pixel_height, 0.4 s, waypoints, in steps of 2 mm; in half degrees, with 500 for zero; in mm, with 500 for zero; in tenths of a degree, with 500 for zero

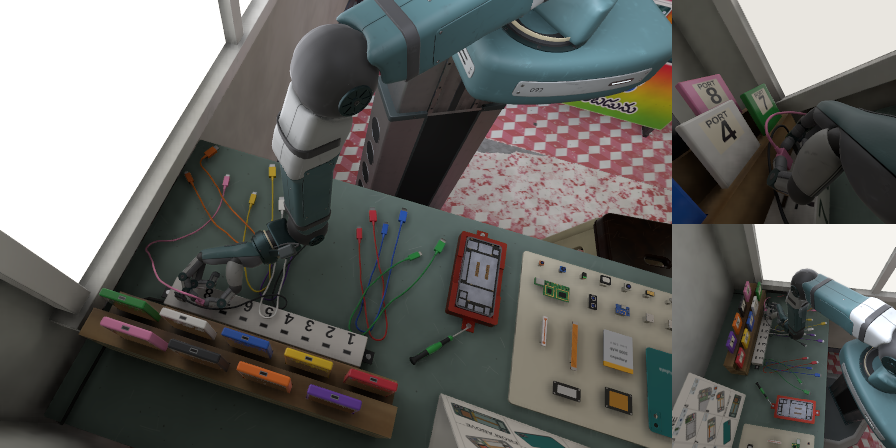R -184 737 204, -38 31 -87, -92 -13 36, 4, tips 18 33 107, 18 59 109, 6 45 63. Base. Camera 1599, 7 89 45, 100 -7 0

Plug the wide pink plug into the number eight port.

R204291436500501500496t501509495i503489494m500500500 B500500500
